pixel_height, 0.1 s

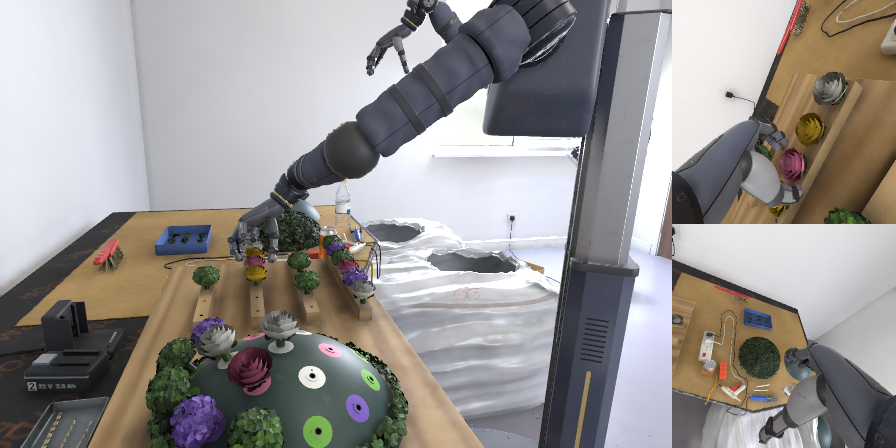R 160 -132 1440, 0 100 0, -93 0 37, 96, tips 15 -12 123, 21 106 124, 4 106 125, -13 107 122, -28 104 102. L -188 325 984, -5 93 -35, 99 0 -14, 60, tips 15 -9 125, 24 -84 126, 6 -84 125, -10 -40 66, -21 -39 59. Base. Camera 471, 0 24 97, 100 -1 0

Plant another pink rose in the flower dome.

L254259135500500500492t500496500i500504500m500505500l500500499
